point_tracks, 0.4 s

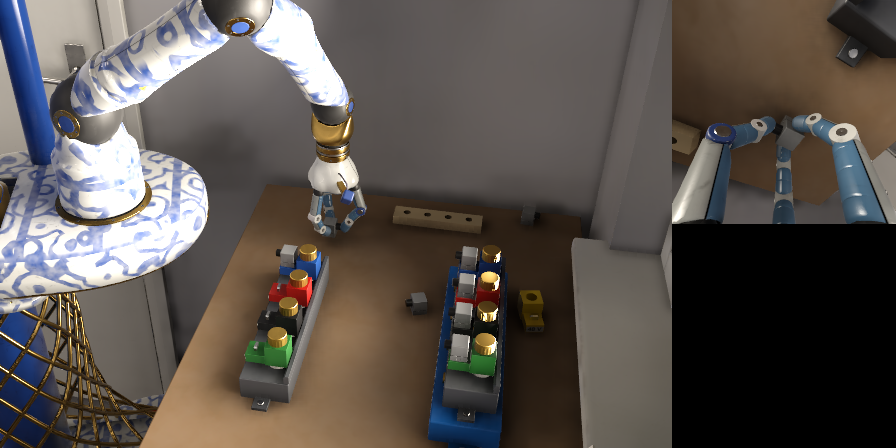R -4 0 1559, 1 82 57, -97 -13 20, 25, tips 0 -20 146, 18 9 146, -19 10 146. Base. Camera 1758, 0 -82 -58
0: (332.2, 167.9, 1.490)
1: (344.5, 224.4, 1.555)
2: (321.4, 221.3, 1.564)
3: (0.000, -0.020, 0.146)
4: (0.018, 0.009, 0.146)
5: (-0.019, 0.010, 0.146)
base: (0.000, 0.000, 0.000)

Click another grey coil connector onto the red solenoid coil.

0: (324.5, 145.5, 1.430)
1: (331.4, 206.7, 1.490)
2: (319.1, 200.5, 1.507)
3: (0.000, -0.006, 0.139)
4: (-0.001, -0.001, 0.135)
5: (0.000, 0.000, 0.135)
